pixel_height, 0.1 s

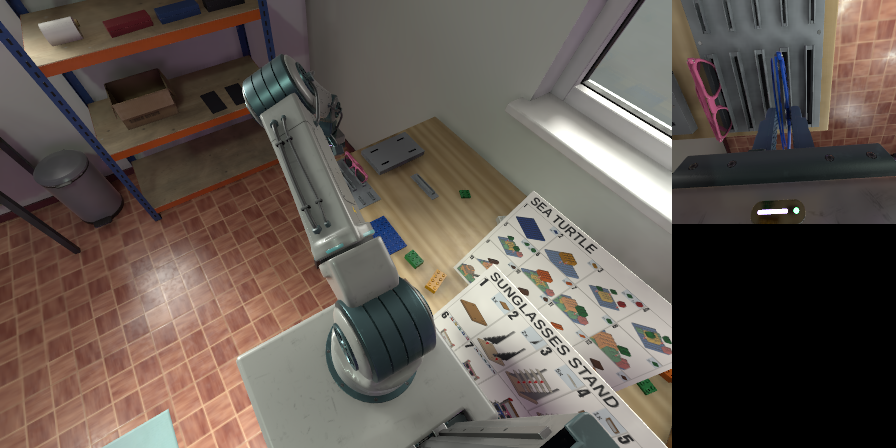R -31 770 717, 0 100 0, -86 0 -52, 16. Base. Head -29 57. Camera 868, 0 84 54, 100 0 0

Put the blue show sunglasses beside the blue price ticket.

R325161117500500500498 B500500500 E500500
